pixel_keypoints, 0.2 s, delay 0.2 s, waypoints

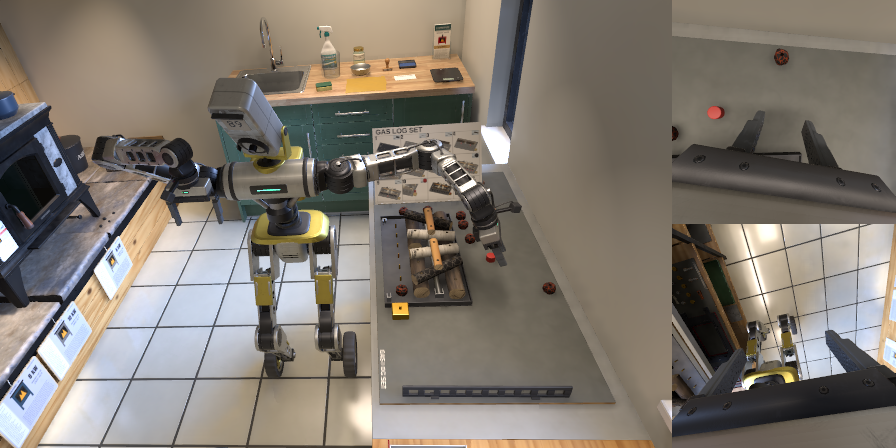R -380 -12 1242, 9 80 60, -99 4 10, 110. L 479 90 1288, 49 76 42, -24 58 -78, 53. Base. Camera 1037, -9 -80 -60

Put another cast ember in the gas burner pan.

R351438500386491500341494500 L682510513700569505699541508 B500500500
